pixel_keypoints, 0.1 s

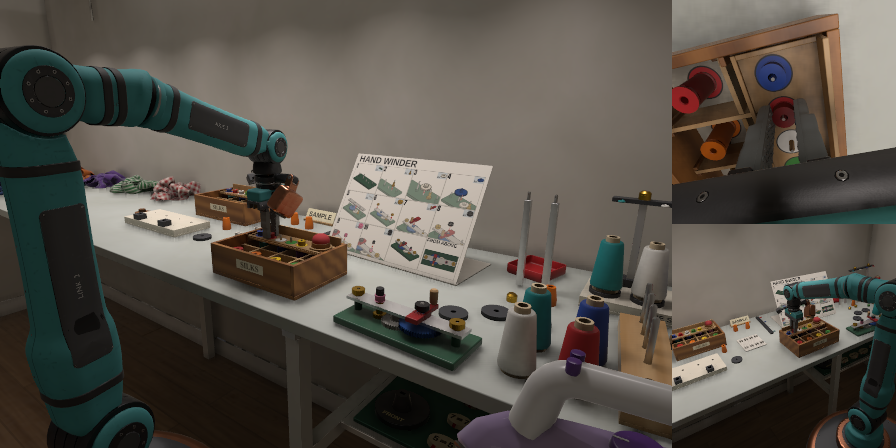R -171 22 1182, 1 96 27, 60 -22 77, 19. Base. Camera 1220, -1 -96 -26

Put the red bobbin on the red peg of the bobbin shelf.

R432444500428515497441508503 B500500500
